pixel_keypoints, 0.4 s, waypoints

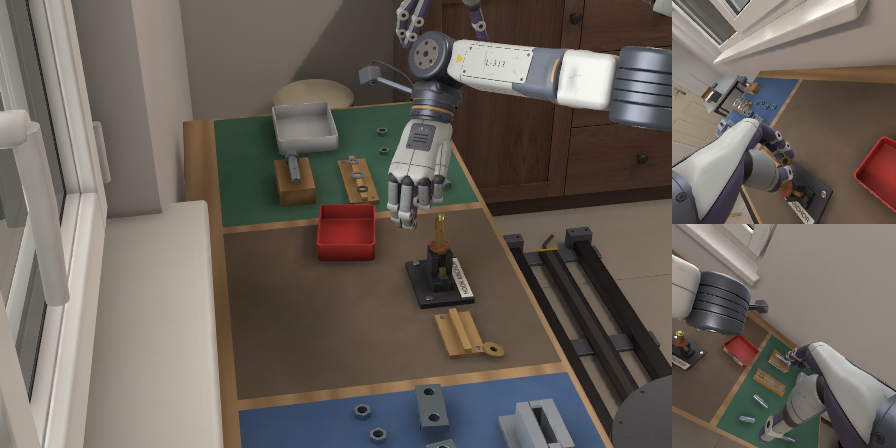R 166 -286 1524, 3 85 53, -99 10 -10, 96, tips 15 -12 123, 21 106 124, 4 106 125, -13 107 122, -28 104 102. L 103 -11 1416, 4 85 53, 36 -50 78, 6, tips 15 -36 124, 24 -57 125, 6 -57 125, -11 -43 56, -22 -42 51. Camera 867, -3 -85 -53

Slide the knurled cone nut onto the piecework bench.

R609122500 L531437527536539523528549529t502485495i498509497m500506497r500500500l501501501
